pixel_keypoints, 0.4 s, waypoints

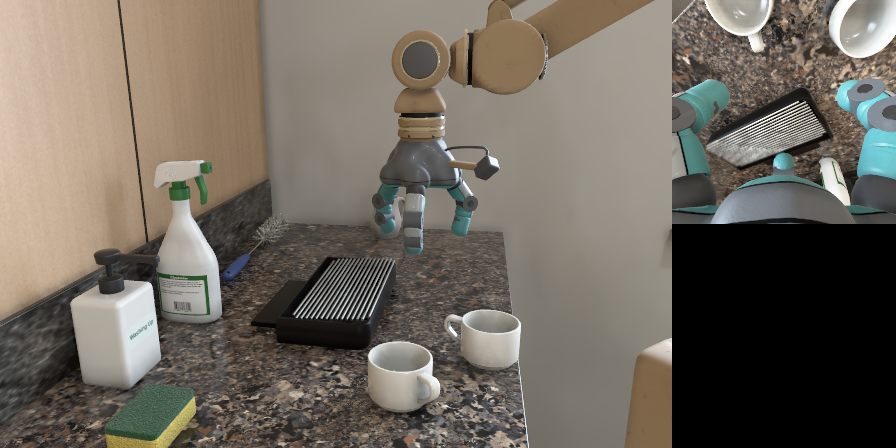R 114 5 763, 3 96 27, -97 9 -23, 93, tips 0 -57 120, 49 28 120, -49 28 120. Camera 404, -3 -96 -27

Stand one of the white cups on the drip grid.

R564501380610640371514647398t500498500i502501500m498501500
